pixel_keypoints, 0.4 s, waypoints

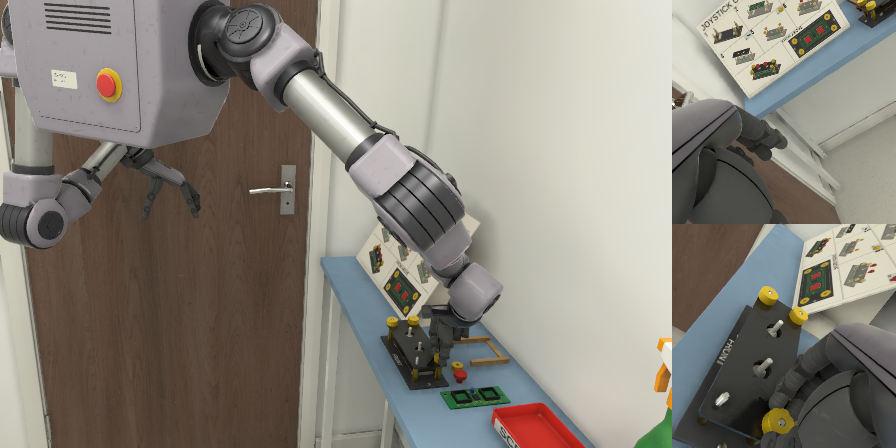R 209 263 1144, -6 94 33, -7 -34 94, 17, tips 15 32 124, 22 63 125, 5 63 125, -12 42 57, -28 40 51. L -400 -26 1379, -6 94 34, -94 7 -34, 96, tips 15 12 123, 26 -105 124, 5 -106 125, -16 -106 122, -40 -102 103. Base. Camera 1484, 6 -94 -34

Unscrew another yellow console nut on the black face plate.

R610614500607697508599689492t501516494i499491497m500492497r500500500l500500500 L333411500 B500500500
